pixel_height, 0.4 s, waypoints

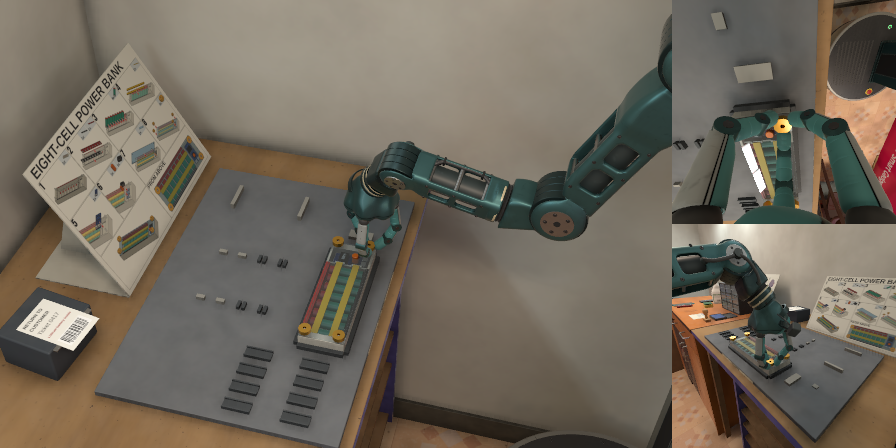R 62 1208 1234, 0 100 -1, 62 -1 -78, 16, tips 0 -17 152, 12 7 152, -15 9 152. Base. Camera 1267, 0 68 73, 100 0 0

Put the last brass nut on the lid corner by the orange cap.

R369243058500611499485t500512494i491488494m509492495 B500500500
